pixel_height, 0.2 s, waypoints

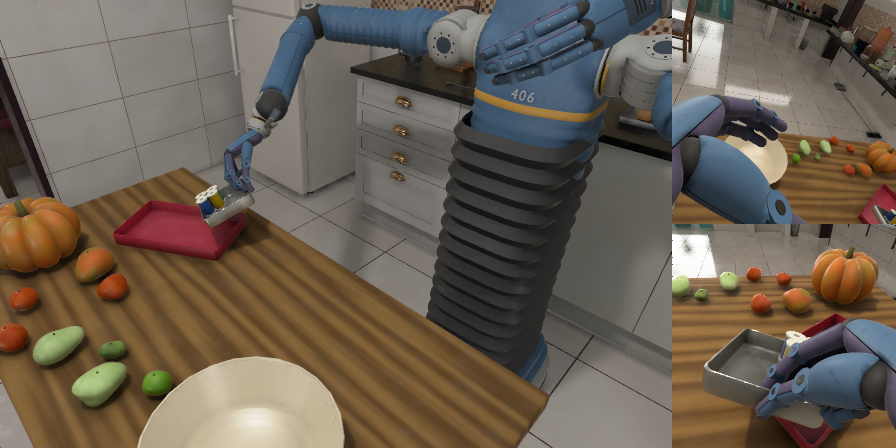R -232 597 1073, 17 78 -60, -97 2 -24, 0, tips 15 33 144, 24 48 143, 7 47 142, -9 36 58. L 227 141 631, -67 49 56, 59 -10 80, 116, tips 15 27 139, 23 -111 142, 6 -111 142, -11 -111 137. Camera 745, 0 55 83, 100 0 0

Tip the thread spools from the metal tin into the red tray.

R241182154500501495500t502523497i496488494m499491495r500499500 L513041604
